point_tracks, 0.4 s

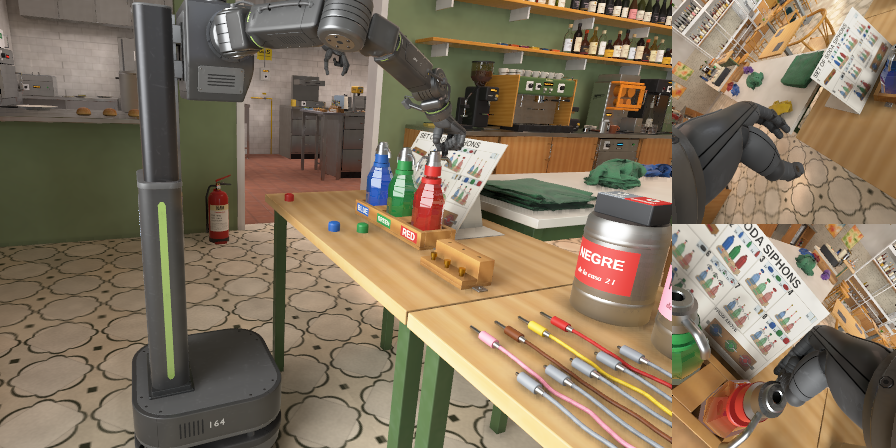R 285 -176 1174, -5 96 28, 83 -11 54, 0, tips 17 37 67, 15 39 104, 5 36 62, -9 34 56, -19 32 50. L -2 -571 1683, -5 96 27, -100 -6 3, 44, tips 13 -11 104, 20 -68 106, 6 -67 105, -9 -34 56, -18 -33 50. Base. Camera 1123, 5 -96 -28
0: (449.0, 108.8, 1.140)
1: (440.7, 156.0, 1.168)
2: (446.0, 155.8, 1.179)
3: (0.017, 0.037, 0.067)
4: (0.015, 0.039, 0.104)
5: (0.005, 0.036, 0.062)
6: (-0.009, 0.034, 0.056)
7: (-0.019, 0.032, 0.050)
10: (336.0, 37.2, 1.651)
11: (325.9, 71.0, 1.684)
12: (342.9, 71.9, 1.682)
13: (0.013, -0.011, 0.104)
14: (0.020, -0.068, 0.106)
15: (0.006, -0.067, 0.105)
16: (-0.009, -0.034, 0.056)
17: (-0.018, -0.033, 0.050)
base: (0.000, 0.000, 0.000)

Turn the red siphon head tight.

0: (448.4, 109.8, 1.088)
1: (440.0, 159.1, 1.116)
2: (445.6, 158.8, 1.127)
3: (0.018, 0.037, 0.068)
4: (0.014, 0.041, 0.105)
6: (-0.008, 0.034, 0.056)
7: (-0.019, 0.033, 0.050)
10: (335.9, 37.1, 1.650)
11: (325.9, 70.9, 1.683)
12: (342.9, 71.8, 1.681)
13: (0.013, -0.010, 0.104)
15: (0.005, -0.068, 0.105)
16: (-0.009, -0.034, 0.055)
17: (-0.018, -0.033, 0.049)
